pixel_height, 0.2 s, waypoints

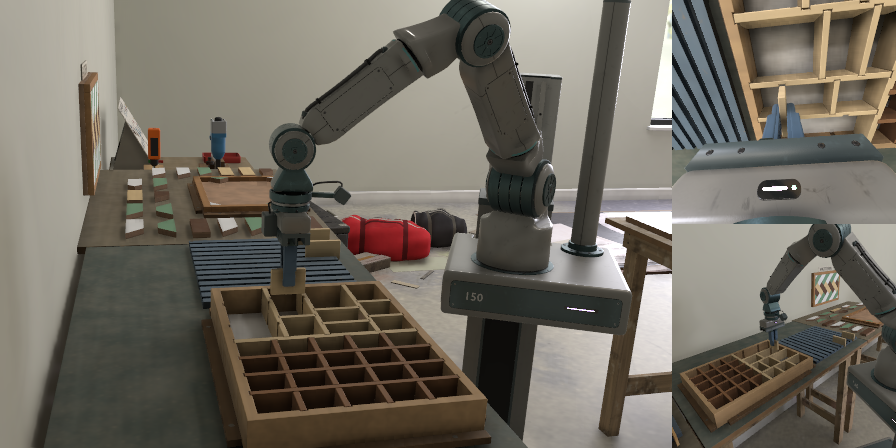R -62 417 1177, 0 100 0, 26 0 -97, 8. Base. Camera 502, 1 26 96, 100 -5 0

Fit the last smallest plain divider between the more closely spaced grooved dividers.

R286280078500500500492 B500500500
